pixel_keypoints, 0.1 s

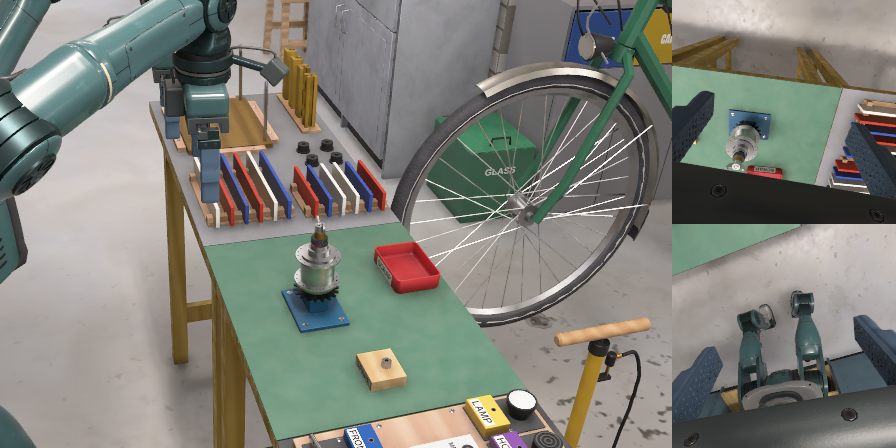R -162 -68 1031, -7 85 52, 23 52 -82, 110. L -255 -169 1286, -6 85 52, -24 -52 82, 110. Base. Camera 904, 7 -85 -52

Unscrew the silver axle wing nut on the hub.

R368279500364382500375455500 L332223500331310500337363500 B534503445
